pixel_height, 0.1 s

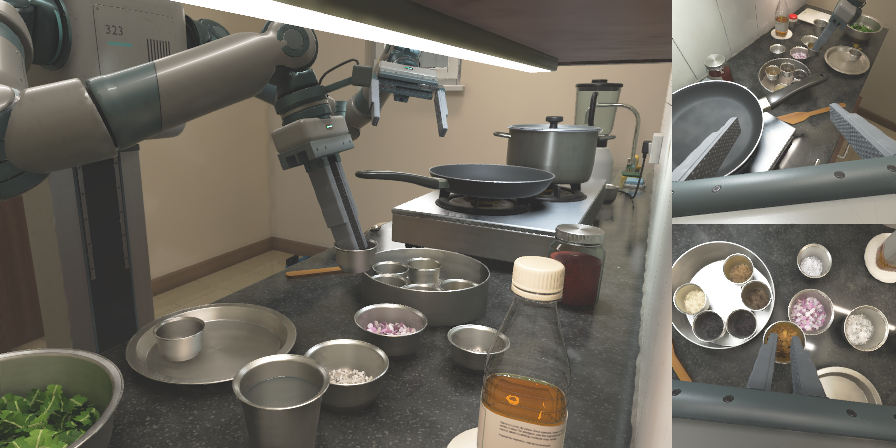R 22 186 601, 34 93 -14, -38 0 -92, 19. L 148 51 988, -3 61 -79, -98 -16 -8, 128. Camera 300, 0 26 97, 100 0 0

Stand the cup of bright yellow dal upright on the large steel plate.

R305253113501511501504 L409122249500500500500
